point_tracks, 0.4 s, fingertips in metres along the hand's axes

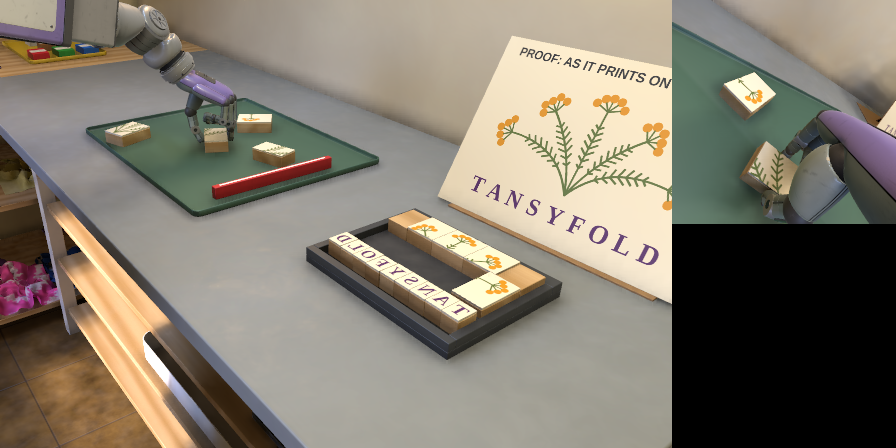R -228 -171 1226, -2 89 46, 98 -8 19, 21, tips 15 17 121, 15 72 123, 7 35 83, -8 30 75, -17 31 66. Base. Camera 443, 2 -89 -46
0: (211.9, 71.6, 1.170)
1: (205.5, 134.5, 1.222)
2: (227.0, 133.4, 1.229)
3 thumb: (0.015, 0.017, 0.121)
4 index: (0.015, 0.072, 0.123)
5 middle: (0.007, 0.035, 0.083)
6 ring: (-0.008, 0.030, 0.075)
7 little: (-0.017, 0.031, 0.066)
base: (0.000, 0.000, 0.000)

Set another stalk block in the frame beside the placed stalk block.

0: (211.8, 71.5, 1.170)
1: (210.0, 134.2, 1.223)
2: (222.6, 133.5, 1.228)
3 thumb: (0.015, 0.031, 0.119)
4 index: (0.016, 0.060, 0.121)
5 middle: (0.007, 0.032, 0.077)
6 ring: (-0.008, 0.029, 0.069)
7 little: (-0.016, 0.030, 0.060)
